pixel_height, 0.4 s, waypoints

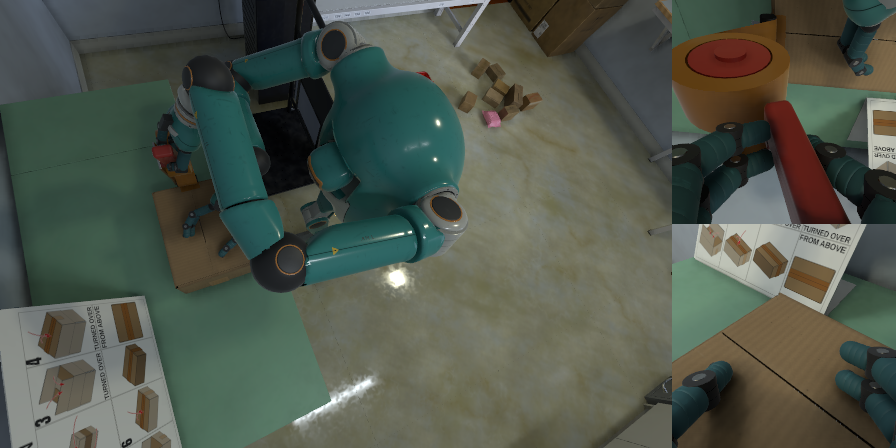R -161 810 222, -45 48 -75, -88 -10 47, 76, tips 0 -47 146, 12 48 146, -12 46 146. L -218 623 347, -45 89 -9, 35 8 -93, 17, tips 0 19 147, 12 -16 144, -12 -13 144. Base. Camera 931, 19 92 33, 98 -21 0

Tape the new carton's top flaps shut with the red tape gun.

R207241114502500499499t500499500i500500500m500497501 L176178307510500503485t500470484i500521492m500516493 B500500500
